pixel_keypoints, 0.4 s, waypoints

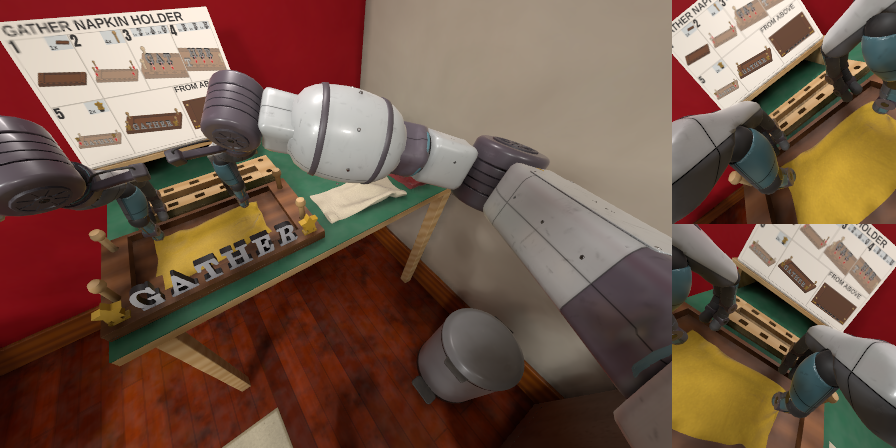R -230 -72 570, 0 67 74, -58 -61 55, 34, tips 21 30 153, 30 85 154, 6 85 155. L -379 -1 510, 1 66 75, 42 68 -60, 34, tips 21 -31 153, 30 -85 155, 5 -85 154. Base. Camera 457, 0 -67 -75

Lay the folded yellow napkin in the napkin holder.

R383379489t500500500i500500501m500500500 L279424486319509484319481492t500500500i499501500m500500500 B500500500
